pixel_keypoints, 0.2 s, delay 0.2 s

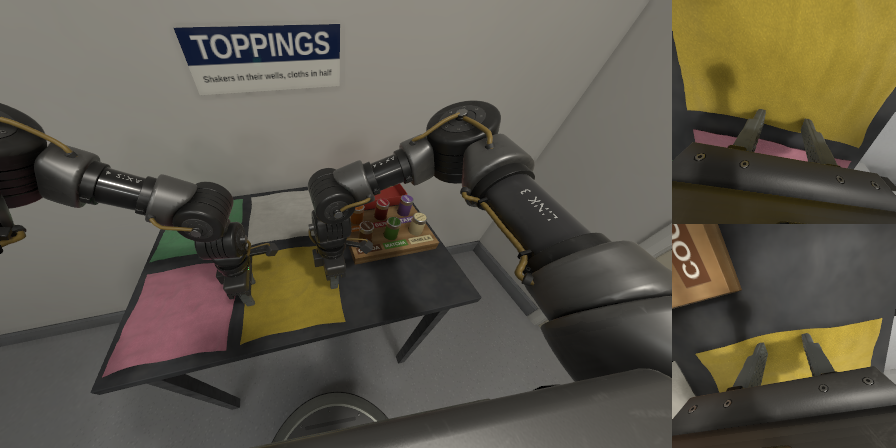R -12 144 627, -1 70 72, 22 70 -68, 49. L -227 178 594, 0 70 72, 22 70 -68, 51. Base. Head -9 46. Camera 568, 0 -70 -72

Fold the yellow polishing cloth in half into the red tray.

R494537502 L400561503 B500500500
